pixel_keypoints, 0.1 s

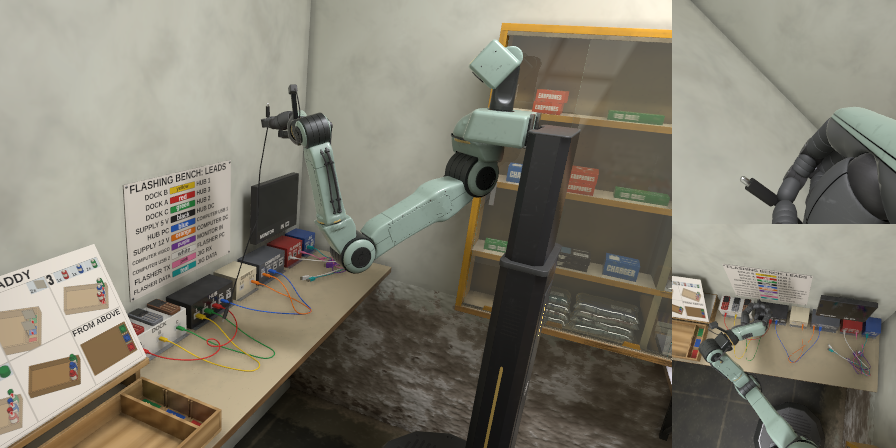R -190 -282 1379, -86 -7 50, 51 -23 83, 0, tips 22 46 129, 25 63 131, 8 52 81, -14 50 72. Base. Camera 817, 7 -95 -31

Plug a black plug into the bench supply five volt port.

R467348501428351499434349504t500503499i501497498m500500500r500500500 B500500500
